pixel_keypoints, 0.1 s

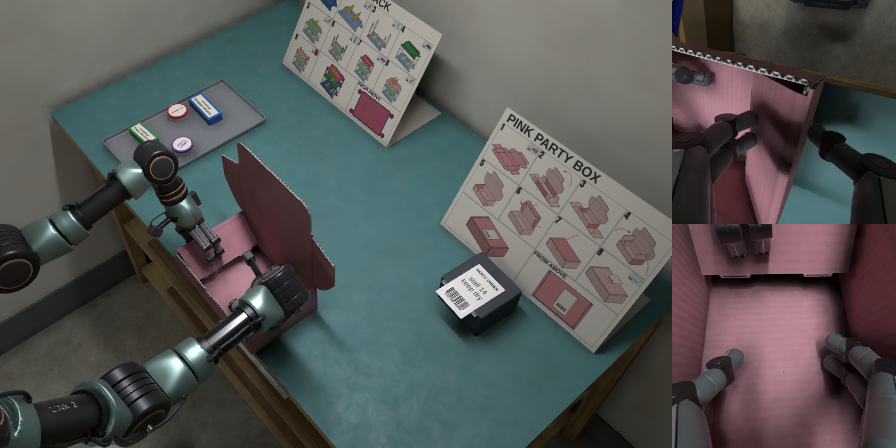R -168 136 1431, -33 9 94, 78 -53 33, 77, tips 0 -47 145, 12 47 147, -12 47 146. L -277 58 1465, 28 75 60, -69 -28 67, 46, tips 0 31 145, 12 -32 146, -12 -33 146. Base. Camera 1231, 0 -62 -79

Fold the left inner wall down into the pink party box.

R431603506400621507436584505t500504500i500500500m500501500 L347474508364536502375547509t500496500i500503500m500504500 B500500500
